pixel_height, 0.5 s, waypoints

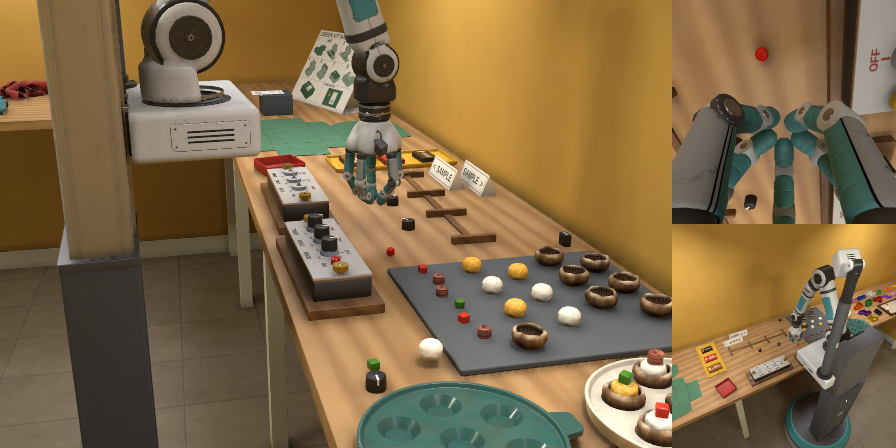R 69 425 1401, 0 100 0, -64 0 76, 16, tips 0 -20 145, 14 -5 144, 9 12 143, -8 12 144, -14 -5 144. Base. Camera 528, 0 32 95, 100 1 0

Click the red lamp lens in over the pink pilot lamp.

R389206095499491500510t500498502i507498503m504505503r496505503l493498503 B500500500
